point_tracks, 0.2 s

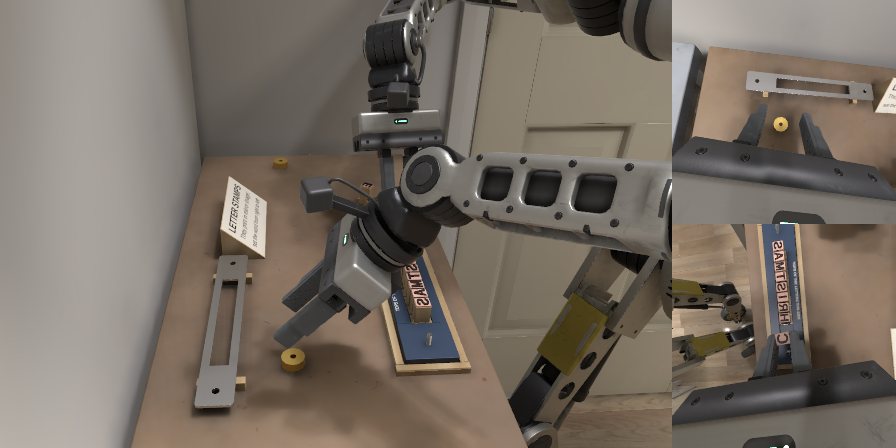R 87 -28 804, 7 100 7, -98 8 -18, 17. L -45 95 613, -67 61 42, 7 -51 86, 46. Base. Camera 468, 2 -86 -51
0: (394.1, 112.2, 0.796)
1: (413.2, 200.9, 0.807)
2: (386.6, 203.0, 0.801)
10: (373.2, 245.3, 0.562)
11: (295.7, 295.3, 0.641)
12: (287.1, 336.9, 0.584)
base: (0.000, 0.000, 0.000)

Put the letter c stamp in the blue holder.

0: (401.1, 120.5, 0.788)
1: (415.1, 211.0, 0.796)
2: (389.7, 211.6, 0.793)
10: (373.5, 245.5, 0.562)
11: (296.0, 295.4, 0.641)
12: (287.4, 337.0, 0.584)
